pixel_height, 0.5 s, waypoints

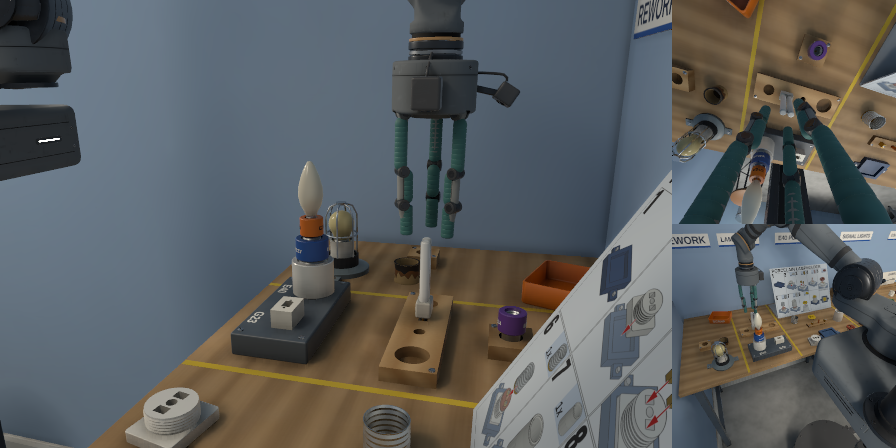R 115 179 655, -1 100 0, 68 1 -74, 43. Camera 326, 0 26 96, 100 2 0

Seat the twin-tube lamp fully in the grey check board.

R424302036500497500500
